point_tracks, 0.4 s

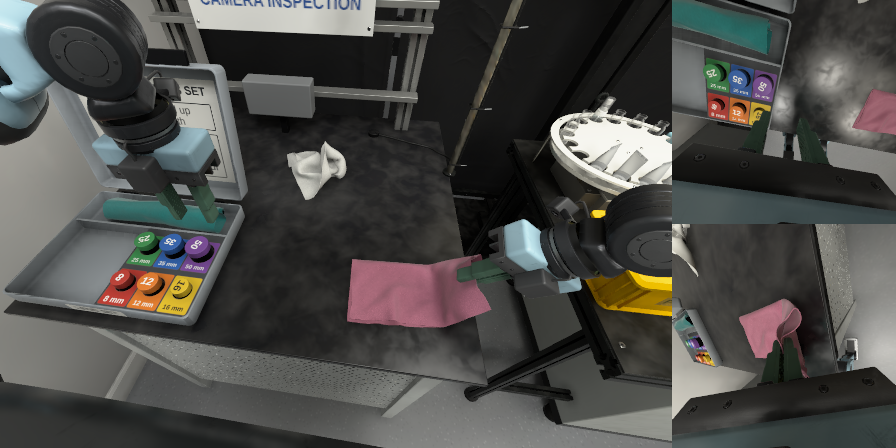R 206 82 434, -51 37 78, 82 48 31, 3. L -201 -18 394, 0 64 77, 99 10 -9, 38. Base. Head 8 50. Camera 462, 0 -64 -77
0: (552.9, 253.6, 0.341)
1: (462.0, 272.1, 0.431)
2: (471.8, 278.3, 0.438)
10: (149.5, 135.3, 0.302)
11: (212.7, 212.1, 0.391)
12: (174.0, 208.1, 0.397)
base: (0.000, 0.000, 0.000)
head: (0.140, 0.872)

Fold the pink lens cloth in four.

0: (523.6, 239.7, 0.325)
1: (448.2, 267.5, 0.424)
2: (461.0, 272.5, 0.428)
10: (141.6, 133.8, 0.300)
11: (206.9, 211.3, 0.390)
12: (168.0, 207.4, 0.395)
